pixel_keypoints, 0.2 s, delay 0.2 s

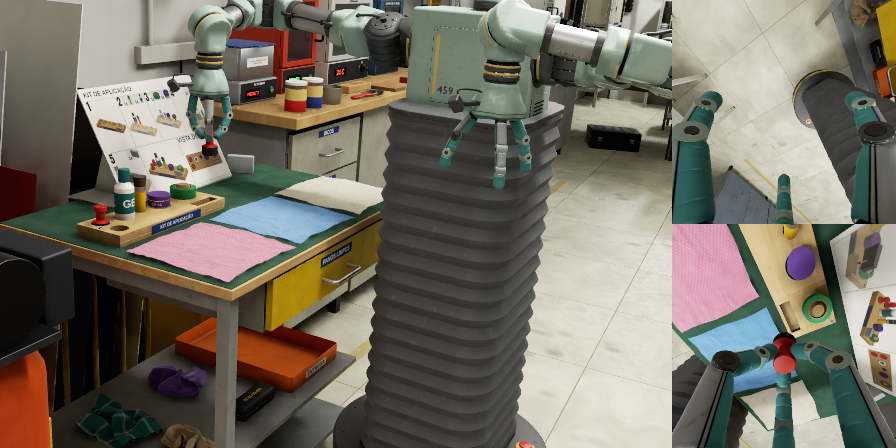R -290 -206 1836, -6 95 31, -14 -32 94, 20, tips 0 -17 146, 15 9 147, -17 9 147. L 263 -95 1378, -6 95 31, -87 -21 46, 142, tips 0 82 147, 71 -41 147, -71 -41 147. Base. Camera 1382, 6 -95 -31

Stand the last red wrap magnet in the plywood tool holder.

R351286448353370453350366445t500512495i482492490m518491491 L660312500608404500698429500 B500500500
